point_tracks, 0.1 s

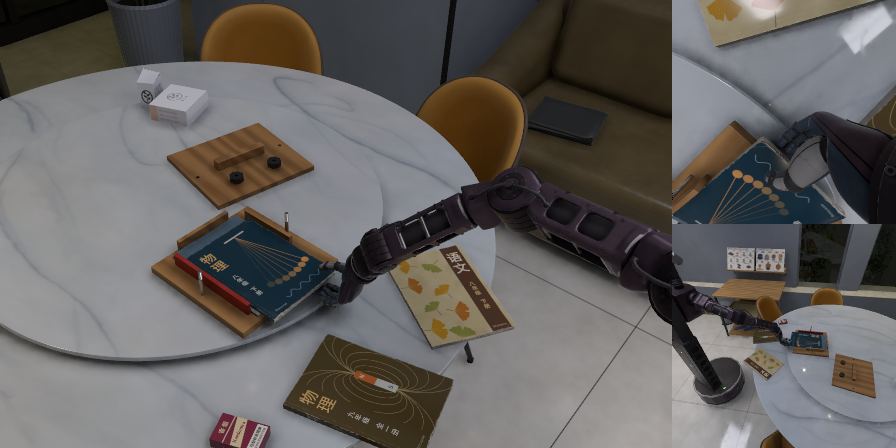R -19 109 1415, -76 -10 64, 26 86 44, 34, tips 13 16 105, 18 63 106, 3 63 105, -11 63 102, -23 65 92. Base. Camera 1020, 2 -77 -63
0: (372.4, 286.3, 1.337)
1: (321.9, 265.6, 1.403)
2: (329.0, 287.8, 1.427)
3: (0.013, 0.016, 0.105)
4: (0.018, 0.063, 0.106)
5: (0.003, 0.063, 0.105)
6: (-0.011, 0.063, 0.102)
7: (-0.023, 0.065, 0.092)
base: (0.000, 0.000, 0.000)

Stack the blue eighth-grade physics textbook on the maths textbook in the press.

0: (378.4, 290.8, 1.324)
1: (327.2, 269.7, 1.390)
2: (334.3, 292.1, 1.413)
3: (0.013, 0.015, 0.104)
6: (-0.011, 0.064, 0.102)
7: (-0.024, 0.066, 0.092)
